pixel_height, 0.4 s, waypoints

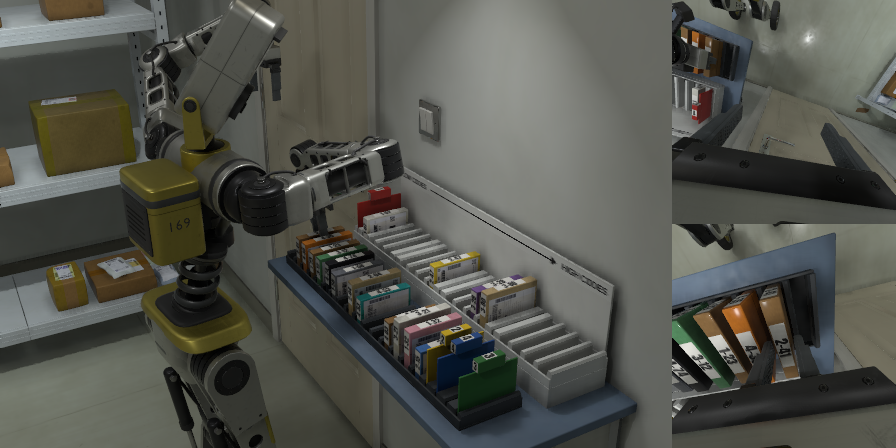R -67 842 1806, 13 99 6, -45 0 89, 28. L -203 545 2041, 0 100 0, -56 0 83, 110. Base. Camera 941, -1 41 91, 100 3 0

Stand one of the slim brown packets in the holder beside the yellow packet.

R319235084500500500500 L264090396 B500500500
